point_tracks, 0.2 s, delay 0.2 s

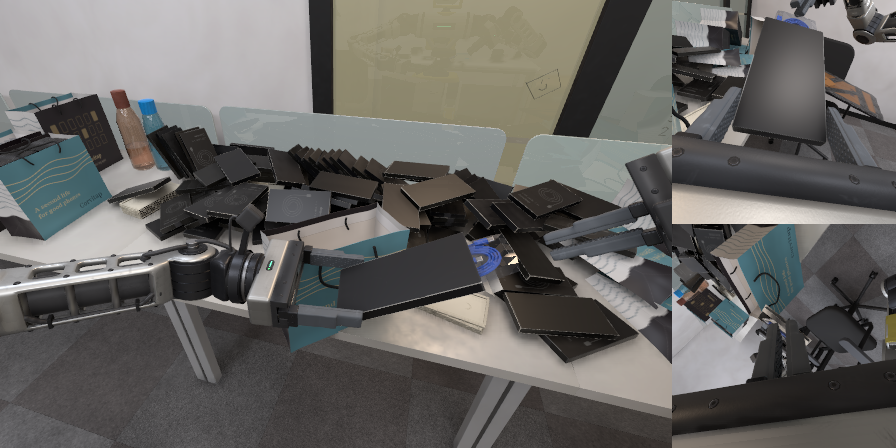R 238 21 339, -64 33 69, 31 94 -16, 7. L 23 81 413, 99 9 -4, -9 58 -81, 86. Camera 525, 0 -82 -58
0: (731.5, 199.5, 0.256)
1: (556.0, 231.3, 0.341)
2: (566.7, 255.2, 0.337)
10: (260.3, 277.1, 0.418)
11: (350.6, 320.7, 0.370)
12: (354.4, 258.8, 0.456)

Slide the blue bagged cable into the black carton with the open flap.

0: (733.4, 195.8, 0.262)
1: (556.0, 222.9, 0.334)
2: (566.0, 247.5, 0.336)
10: (269.9, 292.2, 0.431)
11: (358.9, 324.6, 0.375)
12: (360.5, 264.8, 0.458)
